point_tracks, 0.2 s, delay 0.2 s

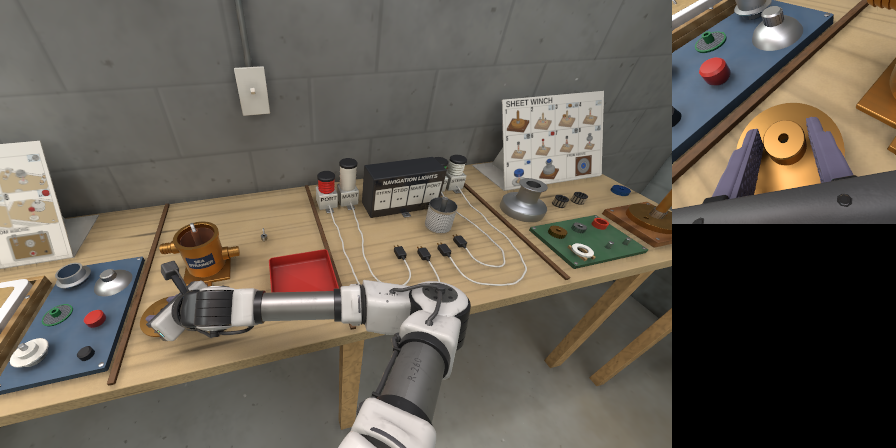R -370 185 641, -76 20 62, 42 -57 70, 42. Base. Head -18 39. Camera 575, 0 -77 -63
0: (187.7, 308.3, 0.567)
1: (149.7, 321.0, 0.620)
2: (173.6, 298.6, 0.663)
base: (0.000, 0.000, 0.000)
head: (-0.308, 0.685)

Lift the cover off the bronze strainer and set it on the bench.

0: (181.9, 300.3, 0.547)
1: (144.7, 313.3, 0.603)
2: (170.0, 291.0, 0.645)
